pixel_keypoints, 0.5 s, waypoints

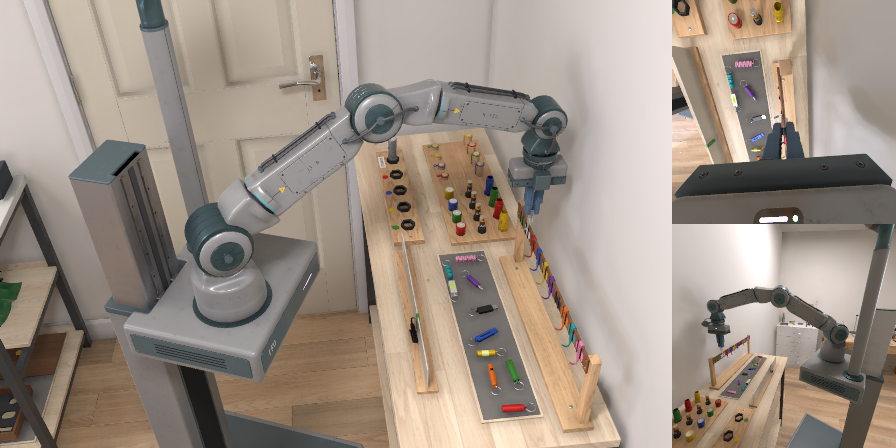R 425 -35 1575, 5 79 61, 100 -7 1, 6. Base. Camera 1218, -7 -78 -62

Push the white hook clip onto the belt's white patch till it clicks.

R696424513685492513697490512 B500500500
